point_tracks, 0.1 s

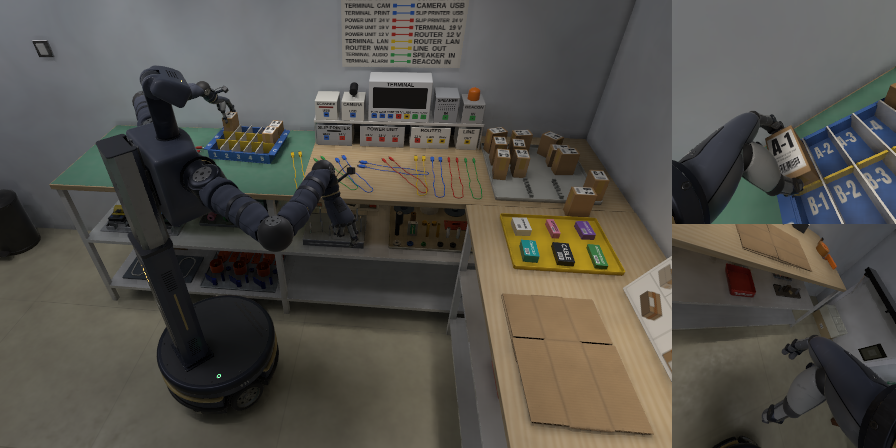R 24 31 1456, -6 72 69, 61 58 -54, 90, tips 15 -6 124, 24 99 126, 7 99 125, -10 40 66, -21 40 59. L -547 -552 2271, 24 78 58, -20 62 -76, 74, tips 15 -2 124, 23 -91 125, 6 -91 126, -10 -42 56, -22 -42 51. Base. Camera 1091, -3 -78 -62
0: (345.0, 205.3, 1.372)
1: (332.1, 222.8, 1.486)
2: (352.8, 242.4, 1.426)
3: (0.015, -0.006, 0.124)
4: (0.024, 0.099, 0.126)
5: (0.007, 0.099, 0.125)
6: (-0.010, 0.040, 0.066)
7: (-0.021, 0.040, 0.059)
10: (219.6, 93.7, 2.201)
11: (225.2, 119.9, 2.235)
12: (232.1, 111.9, 2.306)
13: (0.015, -0.002, 0.124)
14: (0.023, -0.091, 0.125)
15: (0.006, -0.091, 0.126)
16: (-0.010, -0.042, 0.056)
17: (-0.022, -0.042, 0.051)
base: (0.000, 0.000, 0.000)

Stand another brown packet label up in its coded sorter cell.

0: (345.1, 205.4, 1.372)
1: (332.1, 222.8, 1.485)
2: (352.7, 242.5, 1.426)
4: (0.024, 0.100, 0.126)
5: (0.006, 0.100, 0.125)
10: (220.1, 96.2, 2.210)
11: (226.2, 121.6, 2.249)
12: (232.1, 114.8, 2.309)
13: (0.016, -0.027, 0.123)
14: (0.023, -0.080, 0.126)
15: (0.006, -0.079, 0.125)
16: (-0.011, -0.042, 0.057)
base: (0.000, 0.000, -0.001)
